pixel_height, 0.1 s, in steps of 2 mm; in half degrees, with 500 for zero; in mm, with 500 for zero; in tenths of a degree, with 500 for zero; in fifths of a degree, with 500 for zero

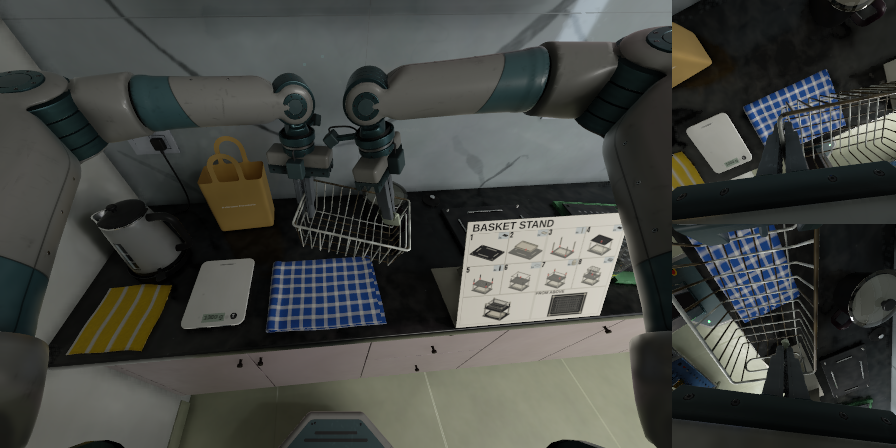R 121 384 406, 28 96 0, 46 -13 88, 3. L -70 414 441, 3 100 -4, 98 -3 -19, 5. Base. Head 0 46. Camera 1530, 0 72 69, 100 0 0

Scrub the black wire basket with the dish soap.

R386217564495480500497 L307210558500500499495 B500500500 E499500
